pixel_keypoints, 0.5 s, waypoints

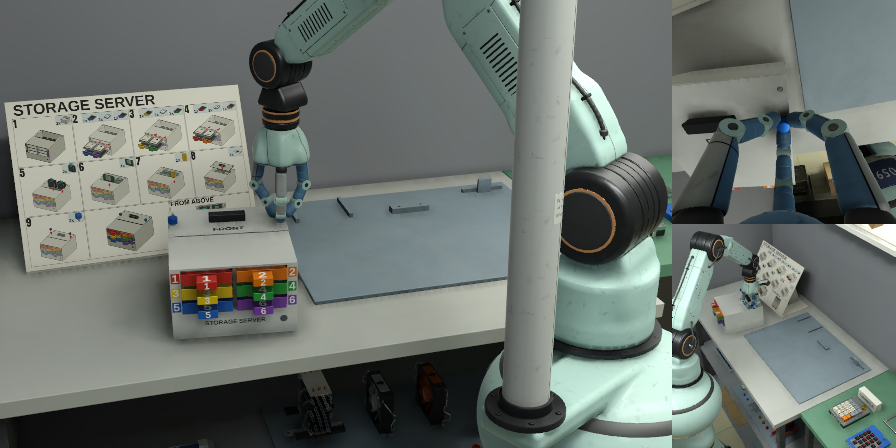R -92 -22 1501, -3 91 42, 90 20 -38, 11, tips 0 -13 147, 11 6 146, -12 7 146. Base. Camera 763, 2 -90 -43

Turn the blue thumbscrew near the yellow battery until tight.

R444376499433481489454474509t500496500i503502500m496502500 B500500500
